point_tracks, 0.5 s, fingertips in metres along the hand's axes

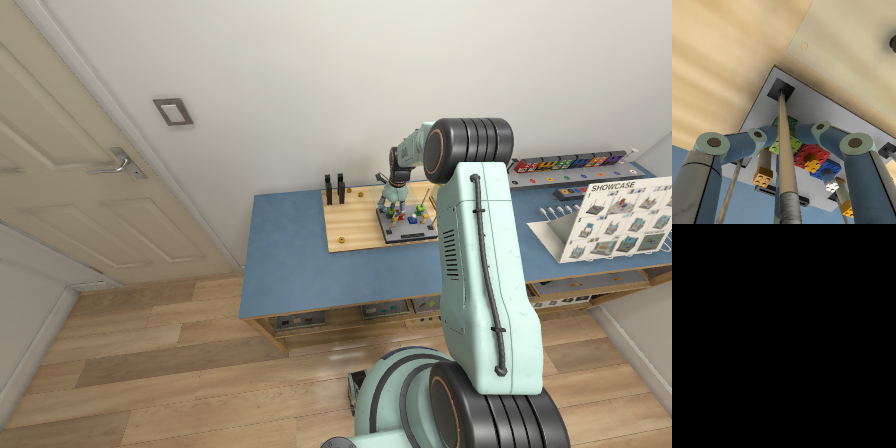R 221 -56 901, 5 60 80, 99 -13 4, 22, tips 0 -16 145, 17 11 146, -17 11 146. Base. Head -7 53. Camera 764, 0 -60 -80
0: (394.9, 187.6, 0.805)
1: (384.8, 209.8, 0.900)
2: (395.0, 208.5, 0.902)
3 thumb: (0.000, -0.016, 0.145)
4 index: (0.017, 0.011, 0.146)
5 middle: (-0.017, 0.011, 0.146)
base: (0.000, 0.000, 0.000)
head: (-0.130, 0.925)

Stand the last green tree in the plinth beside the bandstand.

0: (395.0, 187.5, 0.805)
1: (383.8, 209.9, 0.900)
2: (396.0, 208.3, 0.902)
3 thumb: (0.000, -0.021, 0.145)
4 index: (0.020, 0.013, 0.146)
5 middle: (-0.020, 0.013, 0.146)
